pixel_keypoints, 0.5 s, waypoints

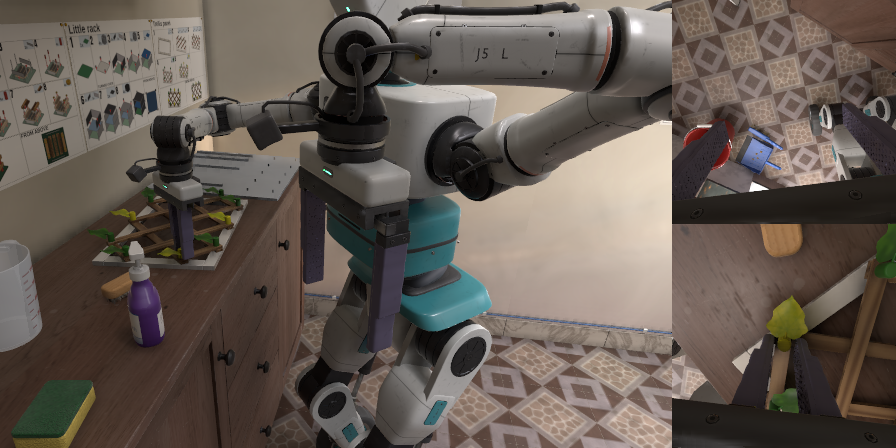R -330 57 1017, -4 91 41, -69 -32 65, 23. L 8 84 511, -4 91 42, -50 -38 78, 128. Base. Camera 529, 4 -91 -42

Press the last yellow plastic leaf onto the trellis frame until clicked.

R344461499355544497344531502 L511463500 B500500500
